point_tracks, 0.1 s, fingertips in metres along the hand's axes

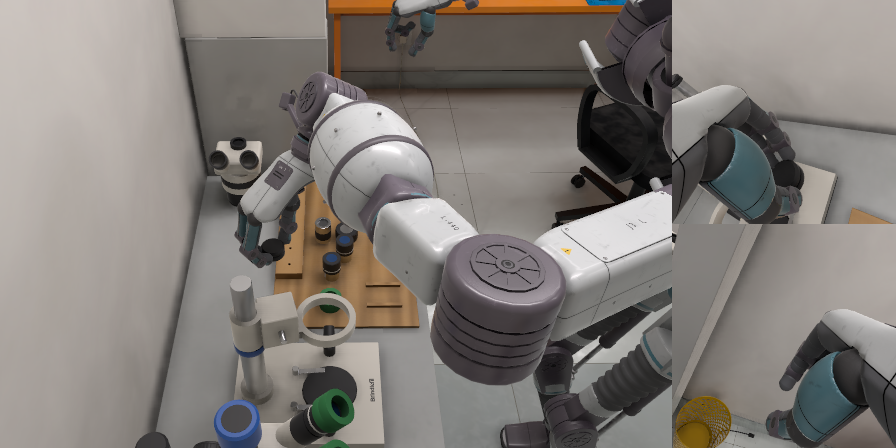R 166 -436 1636, -18 68 71, -97 -24 -1, 15, tips 22 33 154, 23 83 155, 9 55 93. L -103 31 1089, 0 71 70, 70 -50 51, 30, tips 22 -34 153, 33 -83 154, 9 -84 154. Base. Camera 1893, 0 -71 -70
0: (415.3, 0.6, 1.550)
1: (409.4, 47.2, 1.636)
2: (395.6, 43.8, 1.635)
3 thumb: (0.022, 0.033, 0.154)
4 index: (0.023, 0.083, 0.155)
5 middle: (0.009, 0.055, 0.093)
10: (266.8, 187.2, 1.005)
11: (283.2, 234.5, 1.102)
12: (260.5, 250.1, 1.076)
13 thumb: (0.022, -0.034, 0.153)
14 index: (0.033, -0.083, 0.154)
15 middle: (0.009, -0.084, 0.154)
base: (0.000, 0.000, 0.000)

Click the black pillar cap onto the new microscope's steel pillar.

0: (415.1, 0.8, 1.550)
1: (409.4, 47.4, 1.636)
2: (395.5, 44.0, 1.636)
3 thumb: (0.021, 0.033, 0.154)
10: (255.8, 177.6, 0.946)
11: (270.7, 231.4, 1.038)
12: (253.6, 242.8, 1.020)
13 thumb: (0.024, -0.059, 0.145)
14 index: (0.032, -0.071, 0.151)
15 middle: (0.008, -0.071, 0.150)
